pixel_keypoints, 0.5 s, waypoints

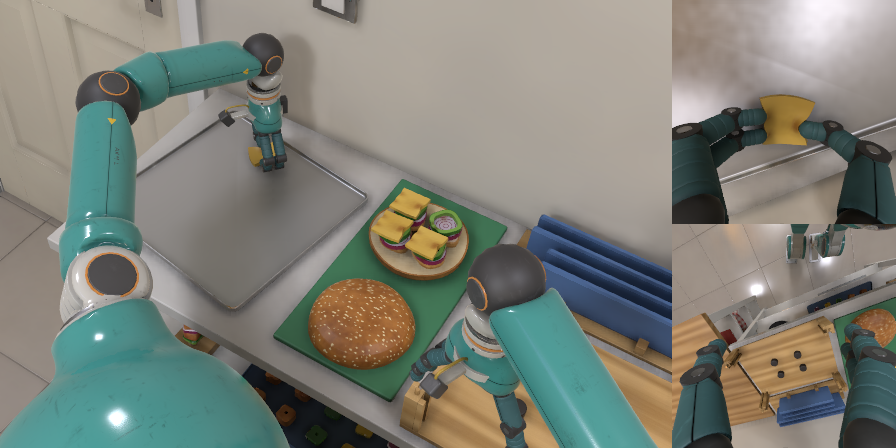R 151 211 1011, -4 67 74, -63 -59 50, 126, tips 0 -75 146, 12 74 147, -12 74 147. L -132 -127 1673, -4 67 74, -34 -70 62, 31, tips 0 24 128, 12 -25 129, -12 -25 130. Base. Camera 1168, 4 -67 -74

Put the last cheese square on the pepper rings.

R648687500 L428323499426388496431406502t500495499i500505498m500506498
